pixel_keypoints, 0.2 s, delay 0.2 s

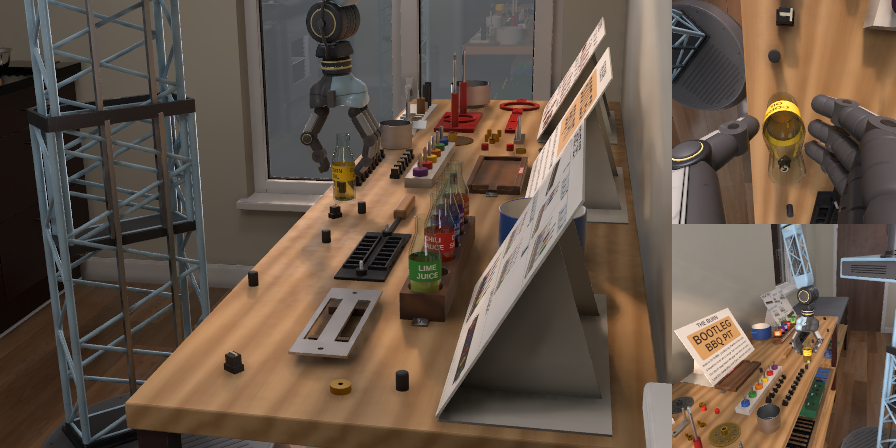R 15 -125 1971, 7 96 29, 97 0 -25, 55, tips 0 -40 176, 30 38 178, 0 38 178, -30 38 178. Base. Camera 546, -3 -95 -30

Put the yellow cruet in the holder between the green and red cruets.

R502319501494408499518407502t500514498i500491499m500491500r500491499
